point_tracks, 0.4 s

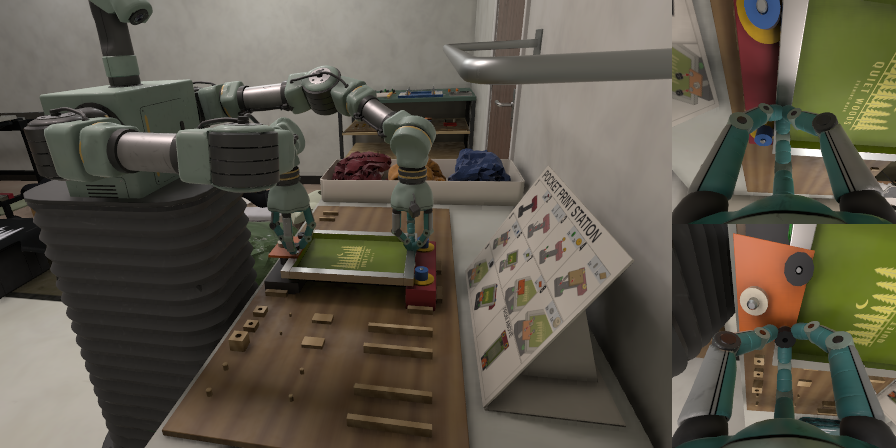R -96 48 960, 6 92 39, 84 17 -52, 18, tips 0 -16 146, 16 9 146, -14 9 146. L 170 45 959, 5 92 39, -91 20 -35, 0, tips 0 4 146, 5 -5 146, -5 -5 146. Base. Camera 521, -6 -92 -39
0: (286.9, 193.9, 0.913)
1: (285.9, 242.4, 0.970)
2: (299.0, 245.6, 0.951)
3: (0.000, -0.016, 0.146)
4: (0.016, 0.009, 0.146)
5: (-0.014, 0.009, 0.146)
10: (411.1, 192.6, 0.913)
11: (406.4, 243.9, 0.956)
12: (413.9, 242.0, 0.963)
13: (0.000, 0.004, 0.146)
14: (0.005, -0.005, 0.146)
15: (-0.005, -0.005, 0.146)
base: (0.000, 0.000, 0.000)

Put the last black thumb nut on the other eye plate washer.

0: (287.1, 194.7, 0.914)
1: (293.7, 242.5, 0.972)
2: (291.3, 247.0, 0.951)
3: (0.001, -0.003, 0.139)
4: (-0.005, -0.001, 0.134)
5: (0.004, -0.001, 0.136)
10: (411.3, 194.0, 0.914)
11: (402.2, 246.2, 0.953)
12: (418.4, 242.0, 0.969)
13: (0.000, -0.016, 0.134)
14: (-0.019, 0.010, 0.127)
15: (0.019, 0.010, 0.127)
